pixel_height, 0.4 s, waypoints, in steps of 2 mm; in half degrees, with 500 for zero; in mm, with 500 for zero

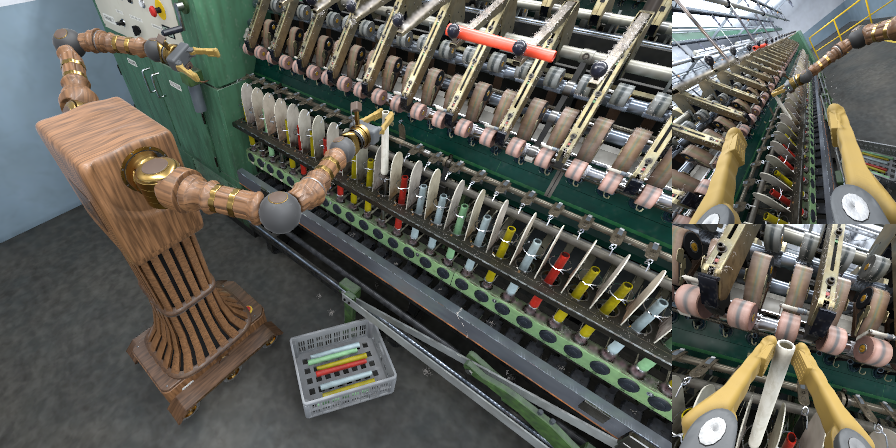R 138 547 1030, 62 -7 78, 78 -1 -62, 20. L -421 445 1188, 89 7 -46, -45 34 -83, 100. Camera 1683, -1 70 72, 100 2 0

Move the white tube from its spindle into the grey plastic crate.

R372127561484503501481 L205064618500500500500
